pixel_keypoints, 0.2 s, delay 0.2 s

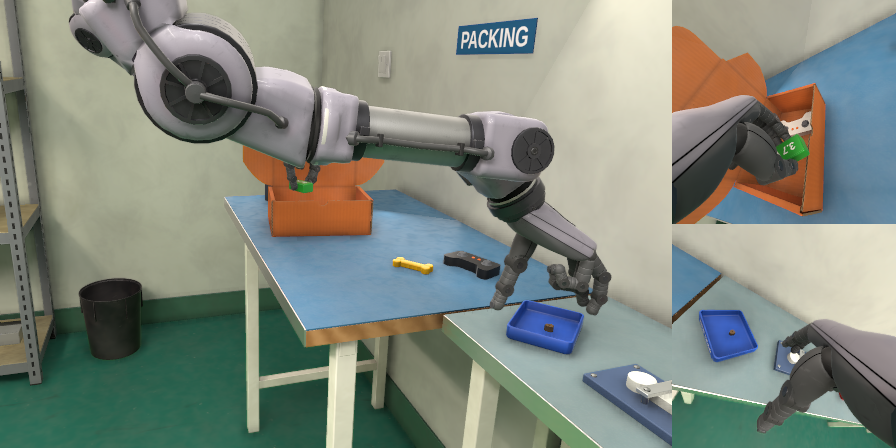R 262 97 673, -4 96 28, 100 1 8, 96, tips 15 -12 123, 26 105 124, 5 106 125, -11 40 66, -27 37 60. L -77 -93 1216, -3 96 27, -72 17 -67, 23, tips 15 -25 124, 22 -63 125, 5 -64 125, -12 -43 56, -28 -40 51. Base. Camera 377, 4 -96 -28

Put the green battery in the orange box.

R720476499t500500500r500501499l500500500 L459391536454467539463465532t503471490i499515494m500512494r500500500l500500500 B500500500
